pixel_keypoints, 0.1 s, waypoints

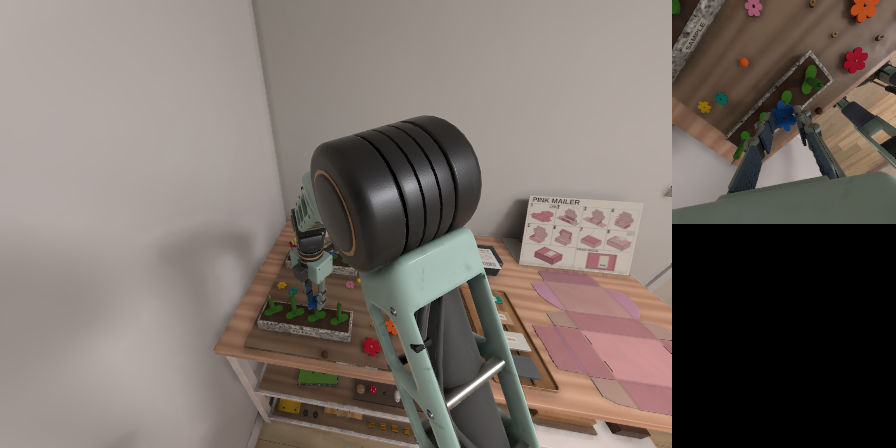R -62 221 664, 0 81 58, 79 36 -50, 34. Base. Camera 720, 0 -82 -58

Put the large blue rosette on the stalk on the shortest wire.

R476569502473604499484616505 B500500500
